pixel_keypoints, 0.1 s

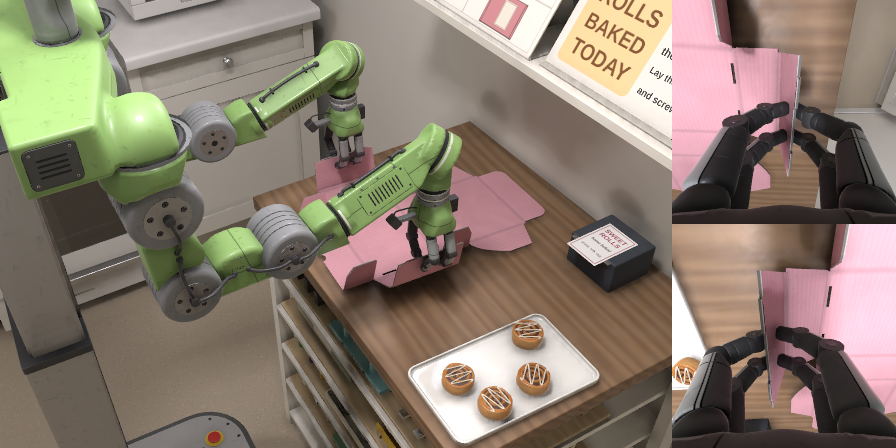R 178 66 1496, 3 76 65, -43 -57 69, 0, tips 18 -15 144, 18 -2 142, -18 -3 142, -18 -15 144. L 21 -140 1747, 4 76 65, -44 -57 69, 0, tips 18 12 143, 18 -1 143, -18 -1 144, -18 11 146. Base. Camera 1973, -3 -76 -65

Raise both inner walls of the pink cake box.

R588443507591525500585518501t500522488i500472478m500470475r500534480 L516333475512394481516402482t500481489i500532475m500533474r500460472 B500500500
